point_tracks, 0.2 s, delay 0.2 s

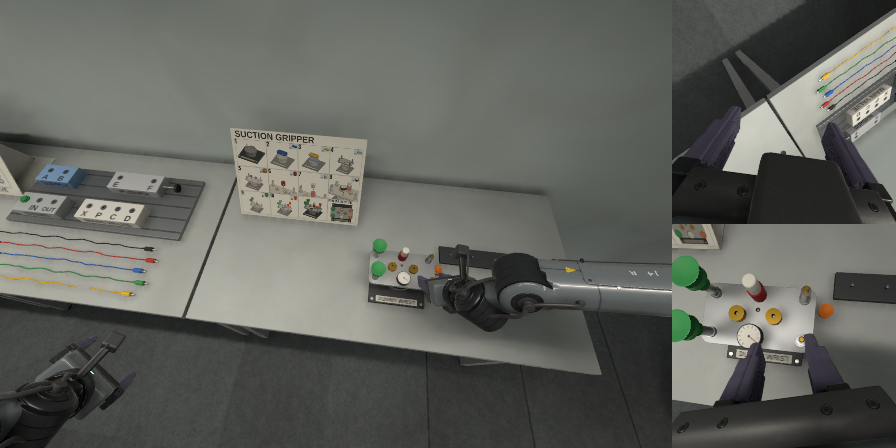R 244 143 691, -7 -1 100, 99 -12 7, 45. L -454 275 541, -32 13 94, -64 -76 -12, 94. Base. Camera 850, 0 -49 -87
0: (455.2, 291.7, 0.571)
1: (418.8, 281.3, 0.689)
2: (443.5, 277.8, 0.693)
10: (70.7, 387.8, 0.429)
11: (85.0, 340.8, 0.535)
12: (127.3, 381.0, 0.548)
base: (0.000, 0.000, 0.000)

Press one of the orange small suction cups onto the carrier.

0: (498.4, 300.0, 0.587)
1: (460.3, 285.0, 0.709)
2: (485.8, 287.4, 0.706)
10: (70.7, 387.5, 0.429)
11: (84.9, 340.6, 0.535)
12: (127.1, 380.8, 0.548)
